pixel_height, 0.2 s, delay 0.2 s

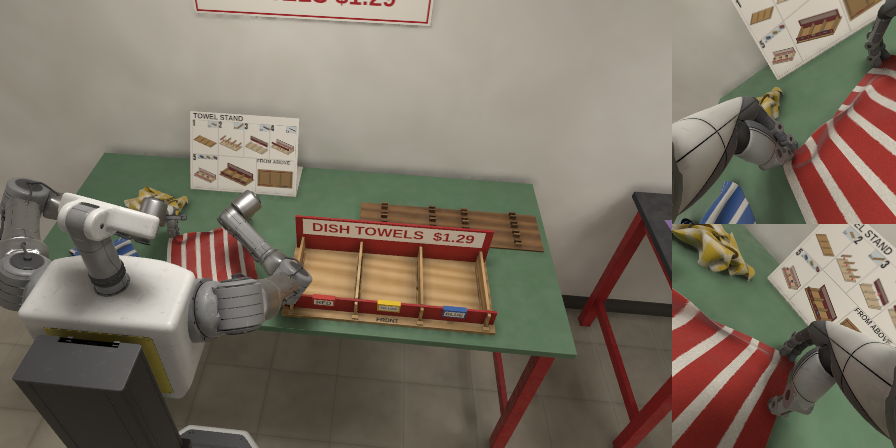R -319 1341 1361, -1 100 2, -30 -2 95, 70, tips 12 8 134, 26 94 136, 7 94 136, -11 43 72. L -548 1309 1295, -1 100 0, 15 0 -99, 0, tips 17 -44 134, 29 -52 135, 6 -51 135, -11 -47 60. Base. Camera 1363, 1 70 72, 100 -1 0

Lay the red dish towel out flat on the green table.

R242226020500500500501t500500501i500500501m500500500r500500500 Lt504468484i492515493m498515490r500501500 B500500500
